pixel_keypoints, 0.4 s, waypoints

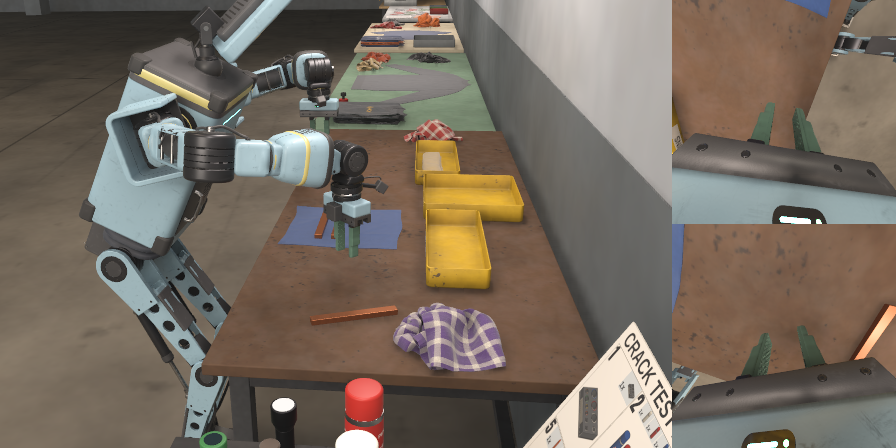R 24 54 1559, 1 93 37, 60 29 -74, 37. L -47 -255 2108, 2 93 36, -99 -2 12, 27. Base. Camera 701, -1 -93 -37

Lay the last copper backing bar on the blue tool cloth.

R516498396511570406521590392 L482314500 B500500500
